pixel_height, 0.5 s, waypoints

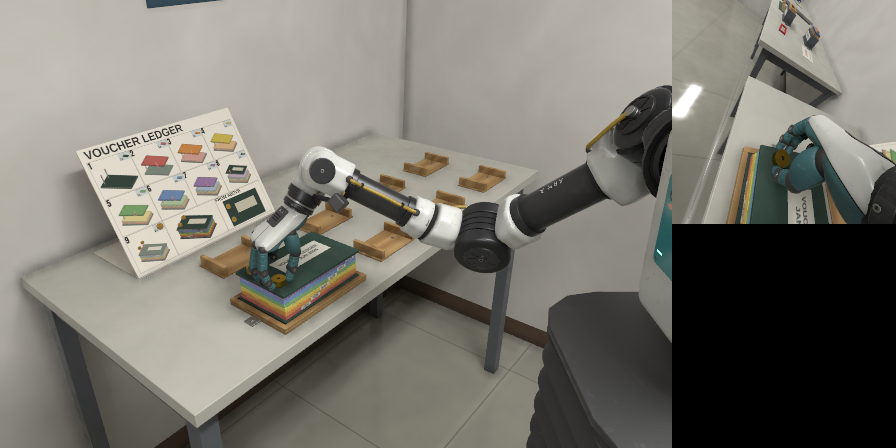R -120 561 883, 1 100 0, -88 0 -48, 21, tips 15 28 124, 24 65 125, 6 64 125, -10 41 65, -21 39 59. Base. Camera 651, -1 45 89, 100 2 0

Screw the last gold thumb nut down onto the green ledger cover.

R277278091501620500484t502515496i499492498m500492497r500500494l500501495 B500500500
